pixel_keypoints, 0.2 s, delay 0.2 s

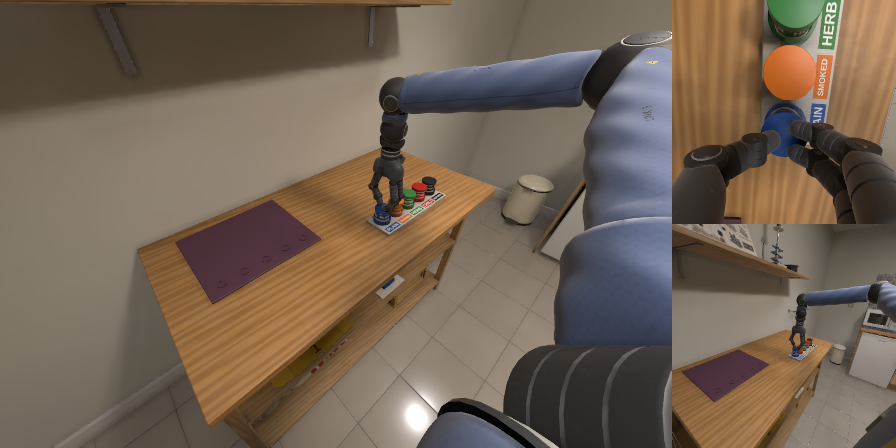R 170 -76 923, 1 76 64, 67 48 -57, 9, tips 0 -16 175, 15 16 177, -15 16 177. Base. Head -24 40. Camera 629, 0 -77 -64

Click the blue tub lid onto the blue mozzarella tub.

R550428512544470506548473513t500509497i500492498m500492498 B500500500
